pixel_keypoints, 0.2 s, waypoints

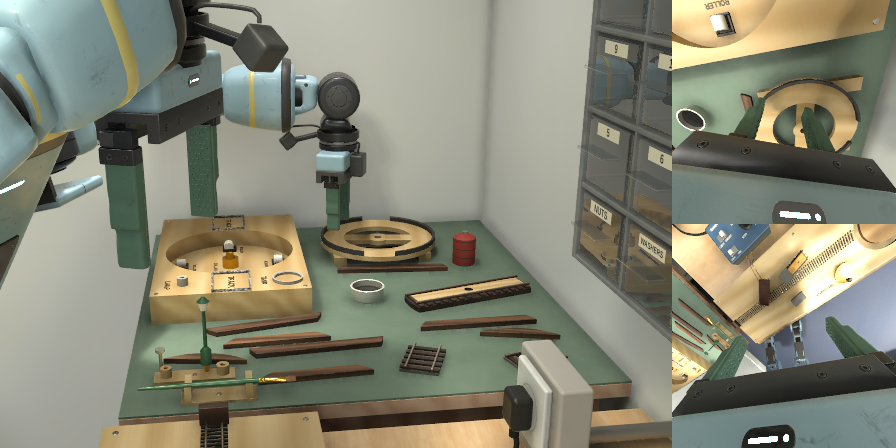R -122 0 637, 1 95 31, -25 30 -92, 110. L 4 -11 1461, 0 95 30, 26 -29 92, 52. Base. Camera 1316, 0 -95 -31

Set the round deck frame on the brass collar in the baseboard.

R325252500 L536387521537479521536497520 B501500500
